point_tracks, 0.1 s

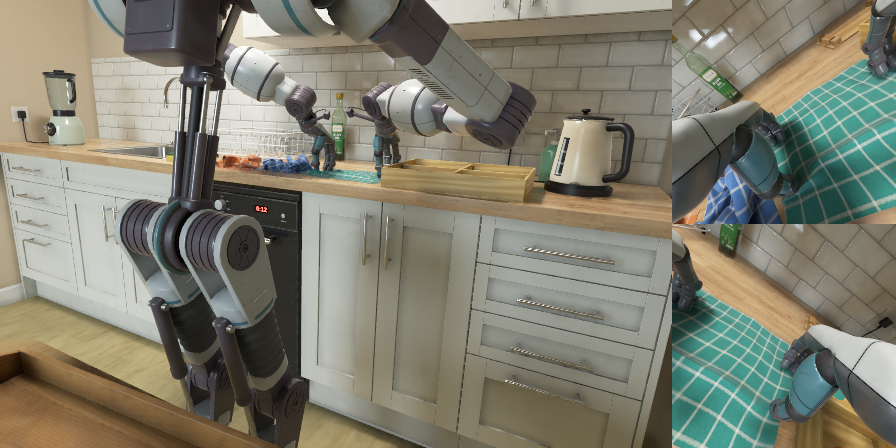R 163 -179 1447, -2 97 25, 48 -21 85, 60, tips 21 18 153, 30 98 154, 6 98 155. L -49 -201 1551, -4 97 25, -47 20 -86, 65, tips 21 -20 153, 30 -106 153, 6 -105 152. Base. Camera 1128, 3 -97 -25
0: (385.6, 132.6, 1.416)
1: (379.2, 170.7, 1.413)
2: (388.3, 168.1, 1.481)
3: (0.021, 0.018, 0.153)
4: (0.030, 0.098, 0.154)
5: (0.006, 0.098, 0.155)
10: (322.5, 132.5, 1.522)
11: (315.2, 167.8, 1.515)
12: (327.1, 165.7, 1.588)
13: (0.021, -0.020, 0.153)
14: (0.030, -0.106, 0.153)
15: (0.006, -0.105, 0.152)
base: (0.000, 0.000, 0.000)

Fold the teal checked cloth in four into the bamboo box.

0: (385.5, 133.7, 1.417)
1: (379.1, 171.8, 1.414)
2: (388.3, 169.1, 1.482)
5: (0.006, 0.097, 0.155)
10: (322.1, 133.1, 1.520)
11: (314.1, 168.5, 1.510)
12: (327.1, 166.3, 1.589)
13: (0.021, -0.019, 0.154)
14: (0.030, -0.110, 0.153)
15: (0.006, -0.111, 0.153)
